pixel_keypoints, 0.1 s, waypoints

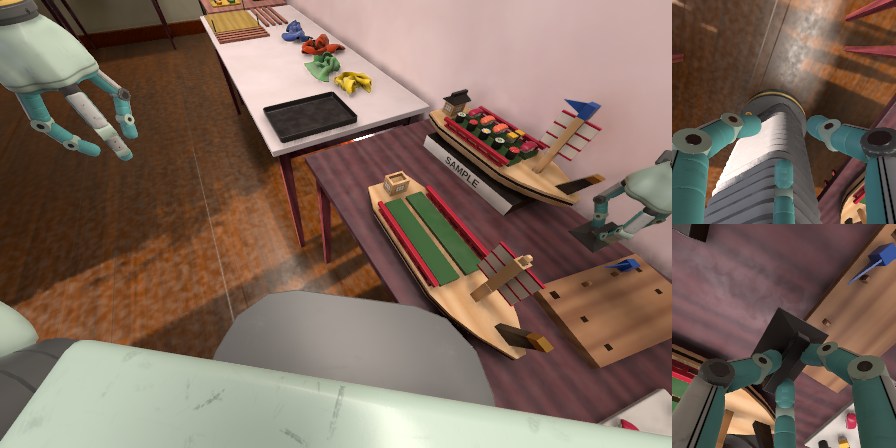R 543 7 490, 0 59 81, 38 75 -54, 23, tips 0 -10 146, 20 13 147, -20 13 146. L -340 -125 371, 0 59 81, 20 -79 58, 46, tips 0 31 146, 27 -16 147, -27 -16 147. Base. Camera 586, 0 -59 -81

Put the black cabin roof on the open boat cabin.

R827436514757493502770508519t500512494i496490497m504490497 L209239523297357513269392521t500500500i500500500m500500500 B537498599
